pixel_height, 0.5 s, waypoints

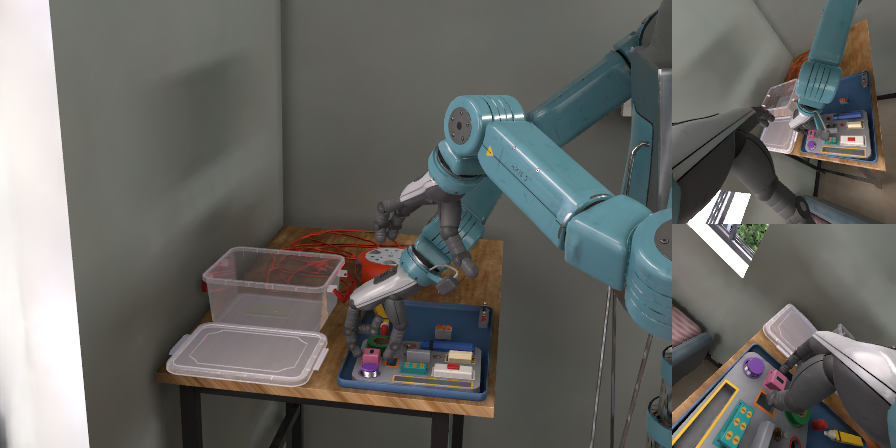R 59 566 1169, -3 100 0, -98 -3 19, 17, tips 15 24 124, 15 70 125, 6 43 72. L 118 374 1031, 0 100 0, 56 0 -83, 96, tips 15 36 106, 21 -129 107, 4 -130 108. Base. Camera 598, 0 30 95, 100 -1 0

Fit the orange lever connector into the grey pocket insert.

R392320067500498500503t500498500i500501500m500501503 Lt500500501m500500500
